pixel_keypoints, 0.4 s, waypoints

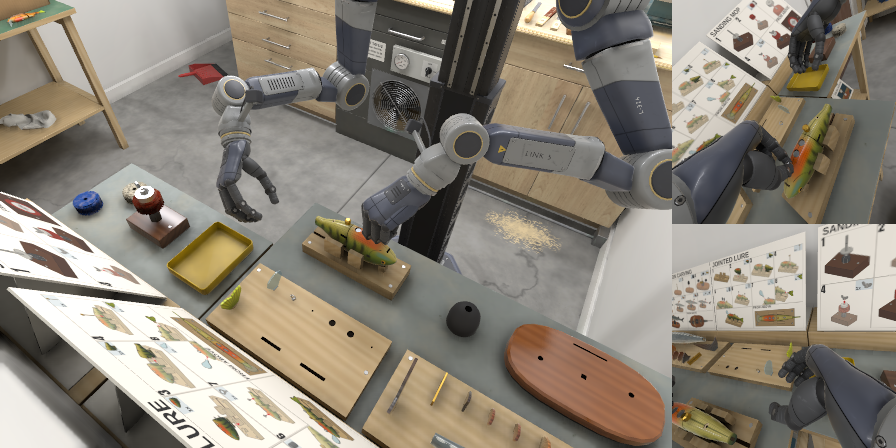R -142 -35 806, 61 76 24, -55 62 -56, 38, tips 15 20 124, 21 73 125, 4 73 125, -13 74 121, -28 76 110. L 80 21 773, -5 68 74, 93 -23 28, 0, tips 15 -42 124, 17 -52 125, 7 -44 71, -10 -40 63, -21 -39 58. Base. Camera 1569, 2 -66 -75

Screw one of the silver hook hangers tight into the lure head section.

R387401500438459502417488498t500500500m500500500r500499500l500500500 L553448496545517495536513504t501490497i501509497m500500495r500500495l500500497 B500500500
